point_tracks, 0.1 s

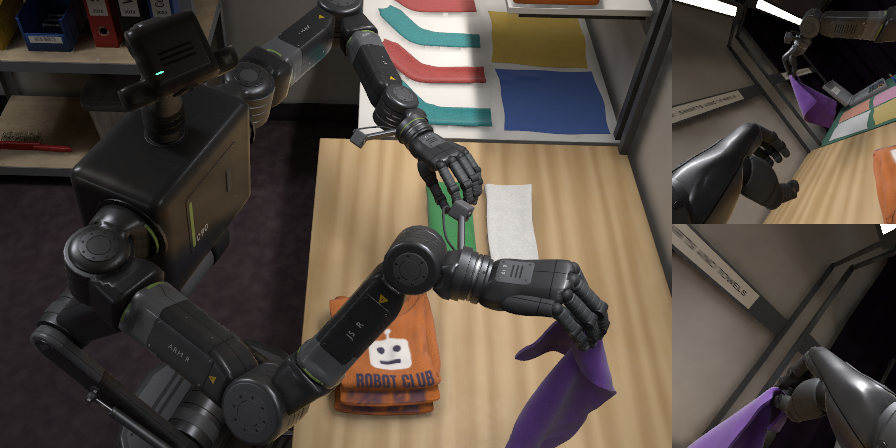R 304 117 916, 72 63 30, 61 -36 -71, 1, tips 13 36 125, 21 51 126, 2 52 126, -13 47 122, -28 49 109. L 206 -32 1358, 36 93 11, -36 3 93, 34, tips 15 -22 124, 21 -72 126, 4 -71 125, -13 -72 122, -28 -74 109. Base. Camera 2009, 0 -68 -74
0: (525.2, 259.5, 0.880)
1: (583.2, 323.6, 0.923)
2: (597.7, 319.0, 0.909)
3: (0.013, 0.036, 0.125)
4: (0.021, 0.051, 0.126)
5: (0.002, 0.052, 0.126)
6: (-0.013, 0.047, 0.122)
7: (-0.028, 0.049, 0.109)
10: (428.1, 141.1, 1.344)
11: (444.2, 205.6, 1.383)
12: (459.7, 204.1, 1.332)
13: (0.015, -0.022, 0.124)
14: (0.021, -0.072, 0.126)
15: (0.004, -0.071, 0.125)
16: (-0.013, -0.072, 0.122)
17: (-0.028, -0.074, 0.109)
base: (0.000, 0.000, 0.000)

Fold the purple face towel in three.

0: (526.5, 254.1, 0.876)
1: (585.1, 319.4, 0.918)
2: (599.3, 314.8, 0.903)
3: (0.021, 0.082, 0.097)
4: (0.018, 0.023, 0.112)
5: (0.005, 0.039, 0.119)
6: (-0.013, 0.048, 0.122)
7: (-0.028, 0.050, 0.109)
10: (426.8, 139.7, 1.348)
11: (442.5, 204.4, 1.386)
12: (457.8, 202.6, 1.335)
14: (0.021, -0.072, 0.125)
15: (0.004, -0.072, 0.125)
17: (-0.027, -0.074, 0.109)
